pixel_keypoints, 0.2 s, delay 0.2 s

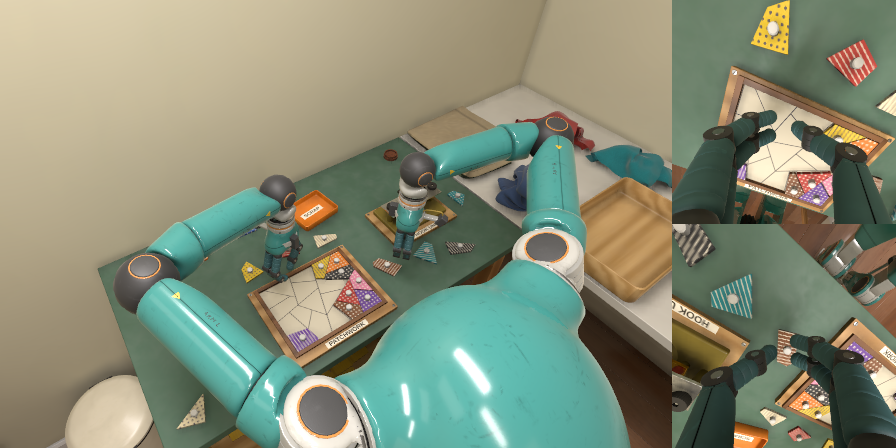R 163 58 1040, -1 72 70, -29 67 -69, 13, tips 0 -16 145, 12 15 146, -12 15 147. L -119 106 1009, -2 71 70, 58 -56 59, 16, tips 0 17 145, 12 -16 147, -12 -16 146. Base. Camera 882, -1 -68 -73

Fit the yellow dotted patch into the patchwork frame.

R614463529605509528602525525t500499500i500501500m500501500 L445513500455558502443574498t500500500i500500500m500501500
